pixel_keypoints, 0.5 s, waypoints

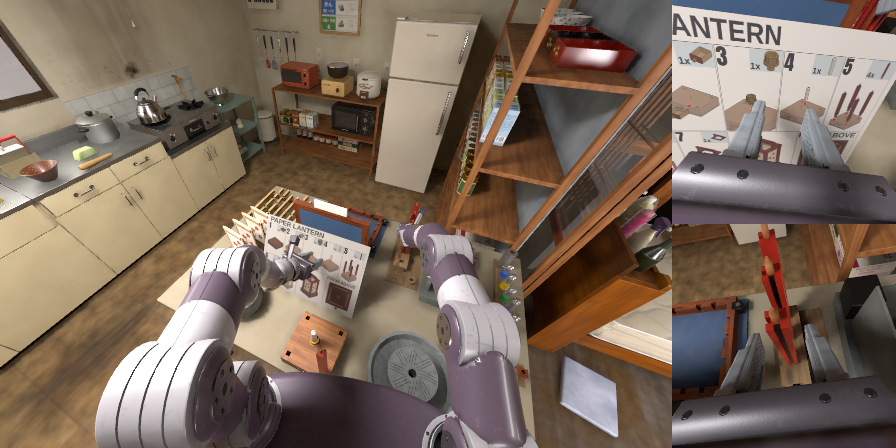R 303 25 992, 28 -6 96, 93 26 -26, 46. L -79 124 854, 44 -7 90, 84 38 -38, 42. Base. Camera 1672, 0 -70 -71

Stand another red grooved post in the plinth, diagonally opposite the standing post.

R574510506571505500575507512 L456563500 B499500500
